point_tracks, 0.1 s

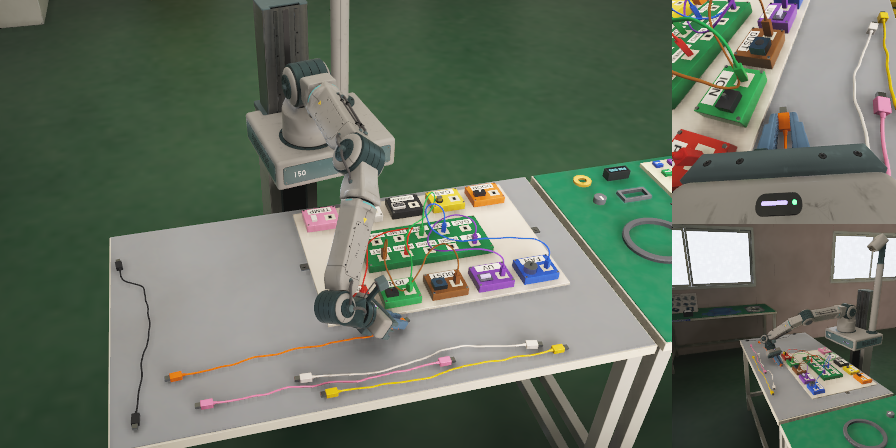R 146 226 1692, 67 22 71, 53 52 -67, 16. Base. Camera 1241, 0 -79 -62
0: (364.9, 313.0, 1.607)
1: (393.3, 315.4, 1.704)
2: (402.4, 324.8, 1.680)
base: (0.000, 0.000, 0.000)

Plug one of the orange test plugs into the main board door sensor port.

0: (364.9, 313.0, 1.607)
1: (395.2, 317.4, 1.699)
2: (400.3, 322.7, 1.686)
